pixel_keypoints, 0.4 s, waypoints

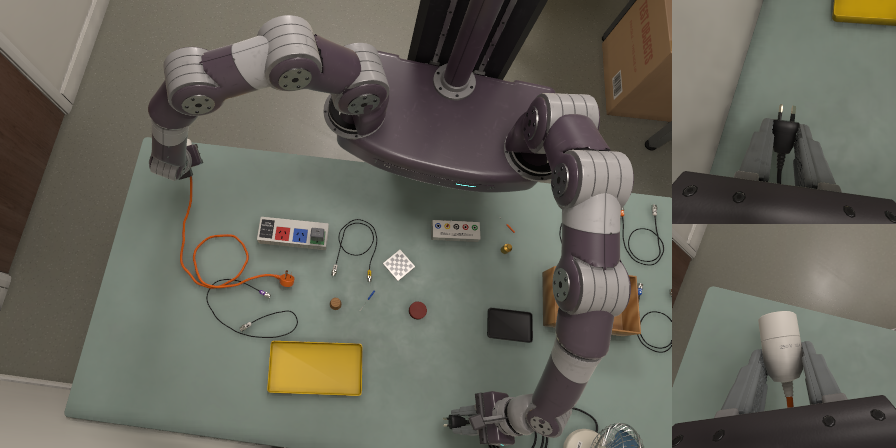R -389 -173 1195, -14 -19 97, 95 -29 8, 39. L 270 430 999, -50 40 77, 3 -88 48, 25. Base. Camera 1175, 0 -31 -95

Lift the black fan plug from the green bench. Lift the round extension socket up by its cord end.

R342403500347401501355398499 L665786500622785494622800506 B500500501
